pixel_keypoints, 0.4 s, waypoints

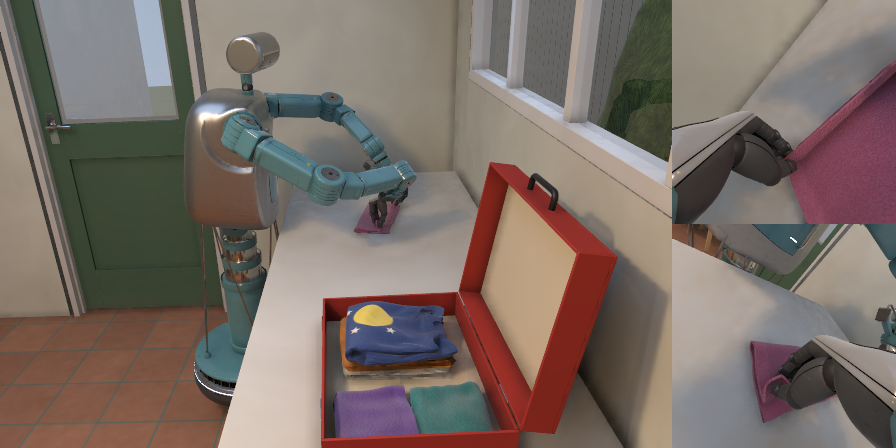R 148 -1 1881, 5 92 38, -54 -30 78, 0, tips 17 42 123, 21 56 125, 4 55 124. L 222 -86 2086, -5 91 40, -96 -15 21, 0, tips 16 -42 123, 22 -54 125, 4 -53 124. Base. Camera 749, -5 -92 -38

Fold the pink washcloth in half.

R540450502542501502539499502t501518492i498486495m500495497 L561421501t501483493i498514494m501505498 B500500500
